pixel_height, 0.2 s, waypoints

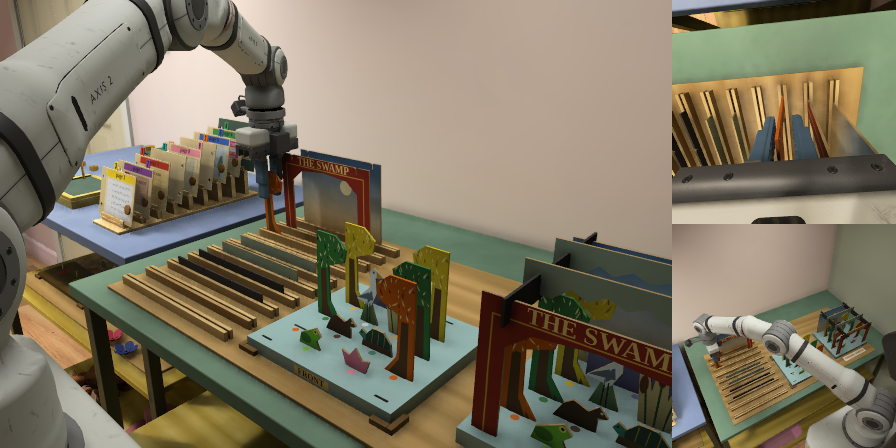R -127 308 1039, 0 100 1, 68 0 73, 19. Base. Camera 411, 0 34 94, 100 1 0

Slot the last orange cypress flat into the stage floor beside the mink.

R269189104500500500481 B500500500
